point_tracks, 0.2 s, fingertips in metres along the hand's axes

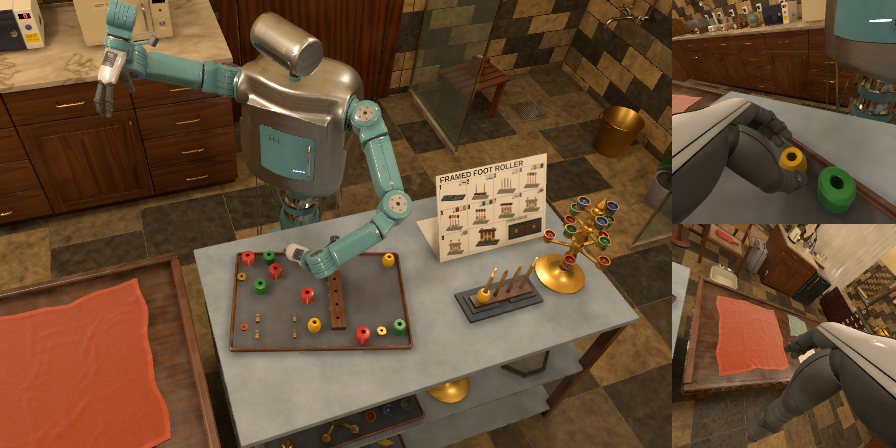R -591 -336 1533, -7 66 75, -35 69 -64, 96, tips 15 -12 123, 21 106 124, 4 106 125. L -105 103 1806, 14 20 97, 93 32 -20, 46, tips 15 -17 124, 24 -78 126, 6 -77 125. Base. Camera 2281, 7 -66 -75
0: (108.2, 61.6, 1.443)
1: (130.8, 88.7, 1.570)
2: (105.7, 112.0, 1.496)
3 thumb: (0.015, -0.012, 0.123)
4 index: (0.021, 0.106, 0.124)
5 middle: (0.004, 0.106, 0.125)
10: (294.6, 249.3, 1.689)
11: (311.8, 258.5, 1.799)
12: (293.0, 251.6, 1.812)
13 thumb: (0.015, -0.017, 0.124)
14 index: (0.024, -0.078, 0.126)
15 middle: (0.006, -0.077, 0.125)
base: (0.000, 0.000, 0.000)

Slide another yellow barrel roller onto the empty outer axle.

10: (294.4, 252.2, 1.702)
11: (310.3, 260.7, 1.812)
12: (294.0, 254.8, 1.824)
13 thumb: (0.015, -0.021, 0.124)
14 index: (0.024, -0.072, 0.126)
15 middle: (0.006, -0.072, 0.125)
